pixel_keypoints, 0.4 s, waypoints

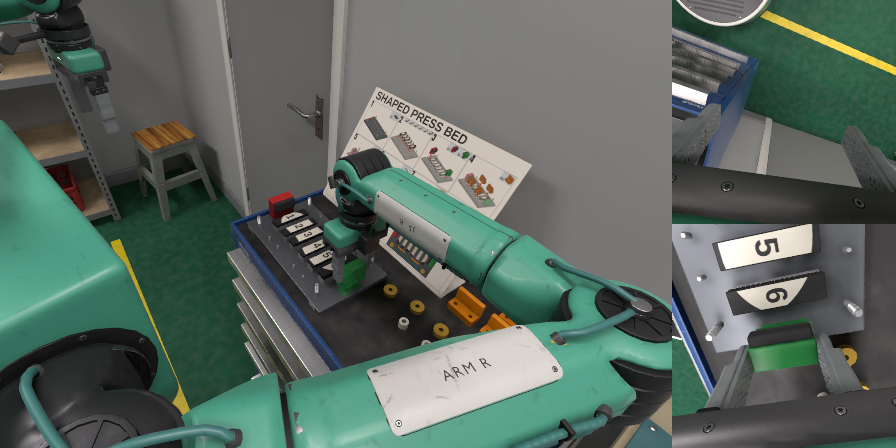R 31 84 717, -5 77 64, 81 -34 48, 55. L -442 -201 700, -5 77 64, -73 -47 50, 110. Base. Camera 593, 5 -76 -64

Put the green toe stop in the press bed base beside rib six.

R522495503502577506529557500 L237235501249321501278355501 B500500500
